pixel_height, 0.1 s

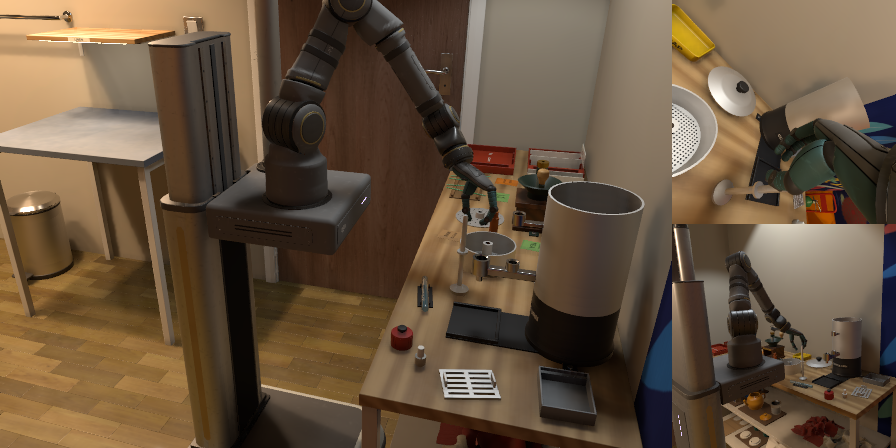R 287 501 1111, -11 96 -25, 75 -8 -66, 22, tips 13 24 104, 20 58 105, 6 58 105. Base. Camera 661, 0 42 91, 100 1 0

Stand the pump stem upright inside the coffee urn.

R475202198513519491504t499496501i501501500m500501500 B500500500
